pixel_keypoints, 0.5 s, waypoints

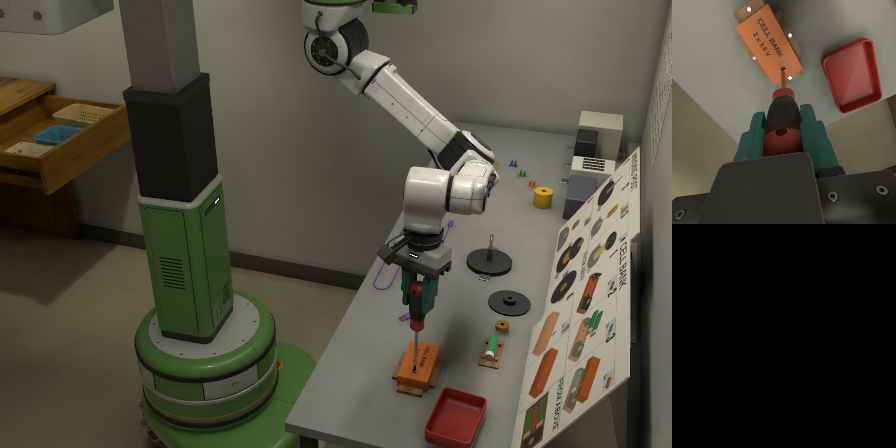R 151 140 1370, -1 88 48, 77 31 -55, 31. Base. Camera 1008, -1 -87 -50

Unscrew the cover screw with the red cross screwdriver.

R586523496574599498588615496 B500500500
